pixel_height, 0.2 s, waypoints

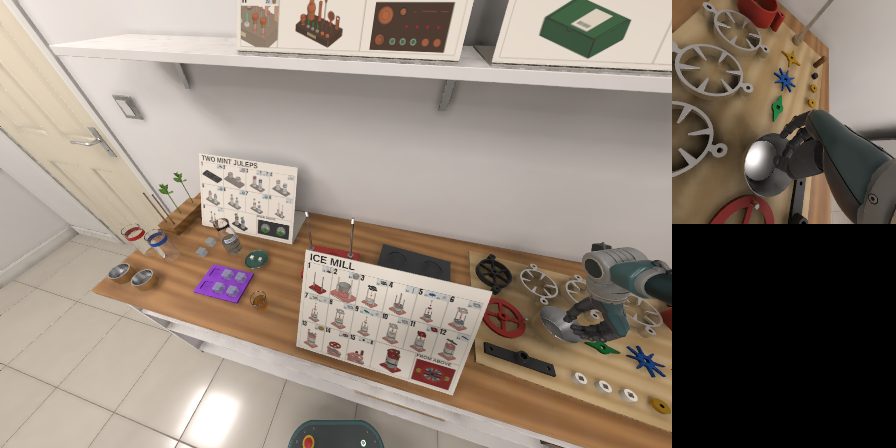R 635 616 228, -22 98 4, 80 20 -56, 15, tips 15 35 124, 21 80 126, 4 51 126, -12 52 122, -28 53 109. Base. Head 0 46. Camera 706, 0 72 70, 100 0 0

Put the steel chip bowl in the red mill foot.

R574321090500500500496t500505500i500501500r500500500l500500500 B500500500 E500500
